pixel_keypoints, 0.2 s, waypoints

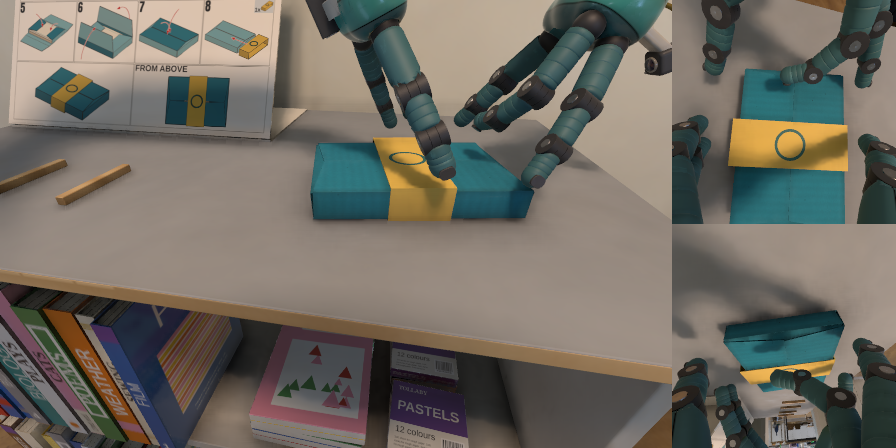R 138 -80 288, -53 73 43, -6 47 -88, 101, tips 0 -84 142, 12 75 147, -12 -6 135. L 72 -84 294, 44 77 46, 2 51 -86, 126, tips 0 81 142, 12 -80 144, -12 -80 143. Base. Head 11 32. Camera 189, 0 -85 -52

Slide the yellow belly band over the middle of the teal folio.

R788135474639327488698371465t500497498i500502499m500500500 L524128479600379476561322485t500501500i500499500m500500500 B500500500 E502499
